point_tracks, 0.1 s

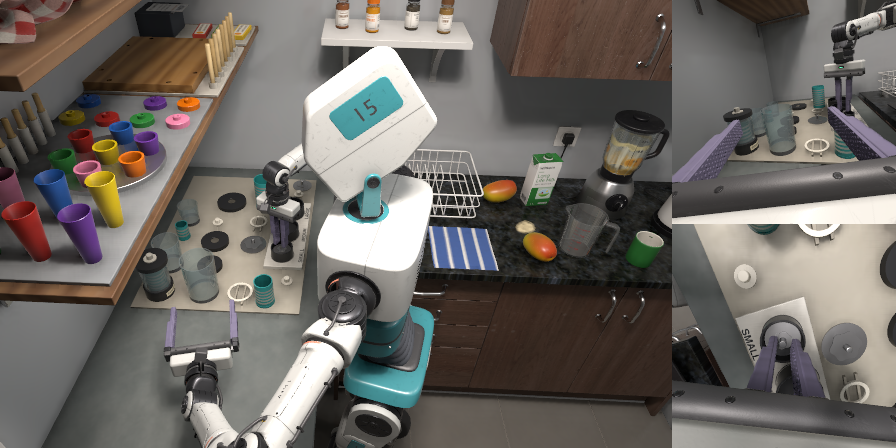R -177 55 1533, -2 77 64, -88 -32 35, 20. L -326 211 1176, -19 -63 75, 98 -11 15, 128. Base. Camera 1105, 1 -77 -64
0: (277.8, 210.9, 1.456)
1: (285.1, 242.4, 1.526)
2: (274.5, 238.2, 1.540)
10: (201.2, 349.5, 1.085)
11: (233.0, 304.9, 1.187)
12: (171.1, 313.0, 1.164)
base: (0.000, 0.000, 0.000)

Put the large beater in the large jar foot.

0: (271.6, 205.6, 1.458)
1: (279.1, 237.4, 1.528)
2: (268.9, 233.0, 1.543)
10: (201.2, 349.5, 1.085)
11: (232.9, 304.9, 1.187)
12: (171.1, 313.1, 1.164)
